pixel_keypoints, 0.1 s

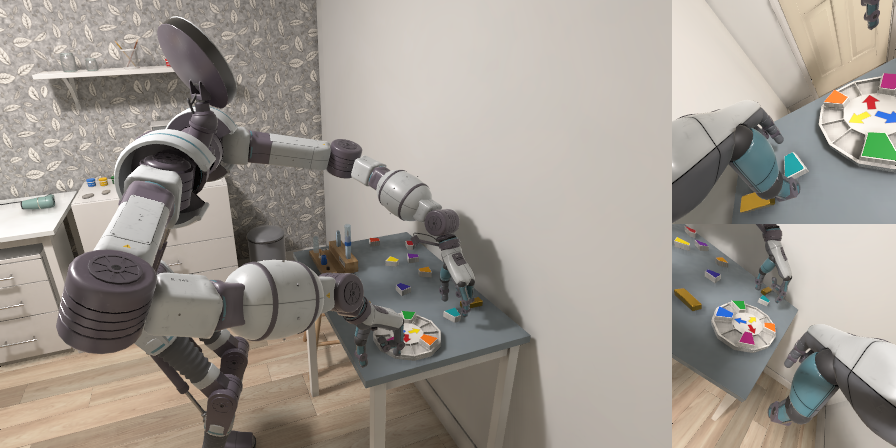R 109 317 1074, 3 92 40, 92 -18 35, 46, tips 21 12 153, 22 103 155, 9 55 93. L 362 243 1346, 2 92 40, -43 -35 83, 46, tips 21 -12 153, 21 -103 155, 9 -54 93. Base. Camera 828, -3 -92 -40

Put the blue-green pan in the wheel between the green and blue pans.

R544631500532697501554687498t500500500i500500500m500500500 L620569502611613499623627505t500500500i500500500m499500500 B500500500
